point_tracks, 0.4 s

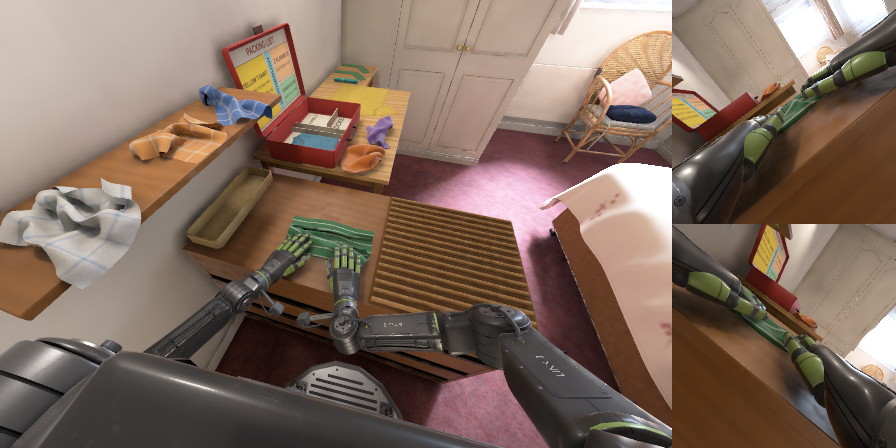R 8 176 714, -3 17 99, 6 -98 17, 30, tips 55 104 75, 27 143 96, 4 154 102, -17 144 98, -40 123 85. L -125 141 740, 31 25 92, -44 90 -9, 28, tips 56 -104 74, 26 -140 101, 4 -154 101, -17 -145 97, -39 -123 85. Base. Head 12 50. Camera 1315, 0 -64 -77
0: (339.7, 281.6, 0.596)
1: (337.2, 286.3, 0.710)
2: (338.1, 270.2, 0.719)
3: (0.055, 0.104, 0.075)
4: (0.027, 0.143, 0.096)
5: (0.004, 0.154, 0.102)
6: (-0.017, 0.144, 0.098)
7: (-0.040, 0.123, 0.085)
10: (277.1, 262.7, 0.630)
11: (293.8, 272.5, 0.738)
12: (300.5, 259.1, 0.742)
13: (0.056, -0.104, 0.074)
14: (0.026, -0.140, 0.101)
15: (0.004, -0.154, 0.101)
16: (-0.017, -0.145, 0.097)
17: (-0.039, -0.123, 0.085)
base: (0.000, 0.000, 0.000)
head: (0.208, 0.872)

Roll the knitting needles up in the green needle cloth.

0: (340.0, 280.5, 0.601)
1: (337.4, 285.4, 0.715)
2: (338.3, 269.4, 0.723)
6: (-0.017, 0.145, 0.098)
10: (278.2, 261.7, 0.635)
11: (294.6, 271.6, 0.743)
12: (301.2, 258.4, 0.747)
13: (0.055, -0.103, 0.075)
14: (0.027, -0.142, 0.098)
15: (0.004, -0.153, 0.102)
head: (0.206, 0.872)
